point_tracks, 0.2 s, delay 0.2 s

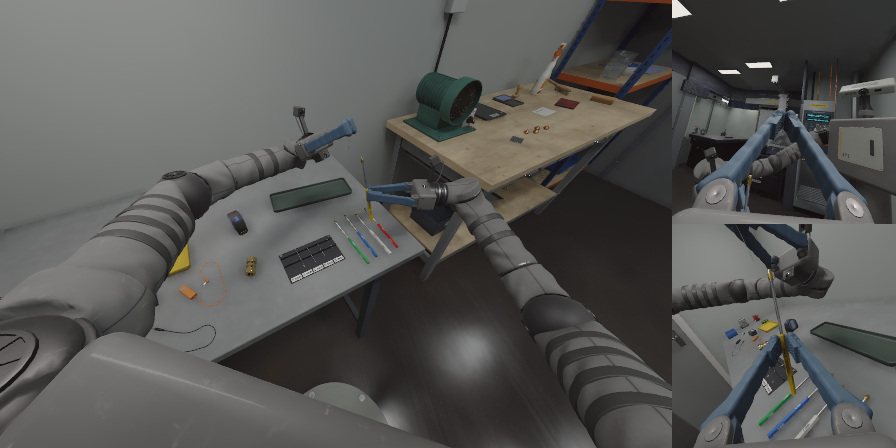R 98 -85 625, -100 -3 7, 7 -59 80, 8. L 26 -211 491, 61 2 -79, -66 56 -50, 0. Camera 575, 0 -67 -74
0: (414.1, 193.1, 0.616)
1: (370.3, 194.8, 0.614)
2: (369.8, 190.0, 0.636)
10: (317.1, 141.7, 0.586)
11: (344.1, 128.3, 0.486)
12: (349.9, 125.2, 0.496)

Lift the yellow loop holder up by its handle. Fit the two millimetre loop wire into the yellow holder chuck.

0: (409.2, 194.6, 0.629)
1: (367.9, 193.9, 0.609)
2: (366.6, 189.0, 0.628)
10: (331.3, 145.4, 0.597)
11: (356.9, 119.4, 0.493)
12: (361.9, 116.8, 0.505)
